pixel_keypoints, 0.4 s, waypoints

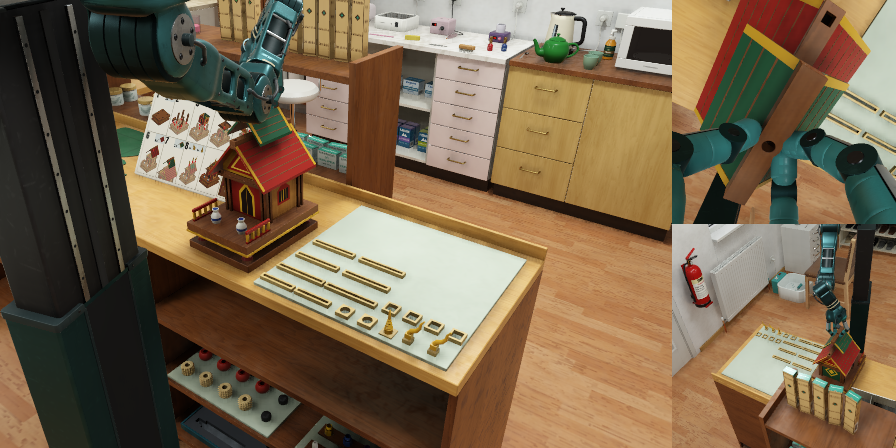R -169 -272 1347, -1 86 50, 81 30 -50, 10, tips 0 -26 152, 6 3 152, -6 3 151. Base. Camera 1627, 2 -87 -50

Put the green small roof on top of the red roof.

R424249503425324501432327503t500514495i483489488m515491489 B500500500
